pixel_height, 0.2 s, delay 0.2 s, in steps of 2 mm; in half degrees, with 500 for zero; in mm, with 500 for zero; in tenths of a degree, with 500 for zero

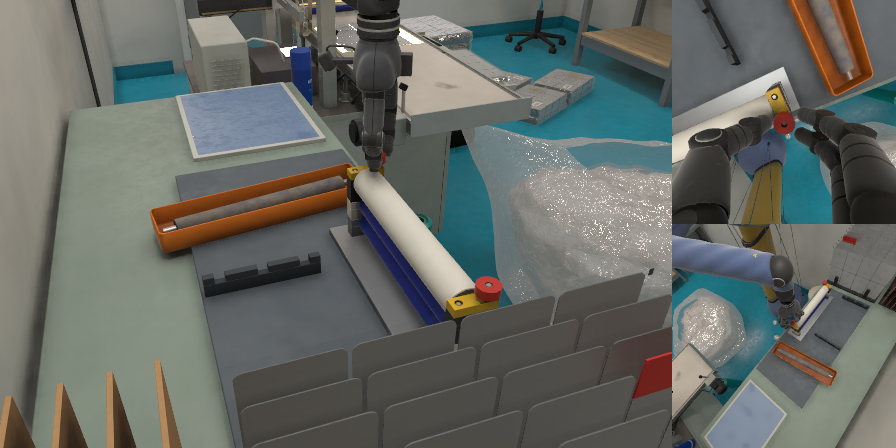R 55 410 845, 0 100 0, 15 0 99, 31, tips 0 -27 176, 15 26 178, -15 26 178. Base. Camera 1442, -1 54 84, 100 2 0

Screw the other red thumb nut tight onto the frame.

R376149516500423500499t500500500i500500500m500500500 B500500500
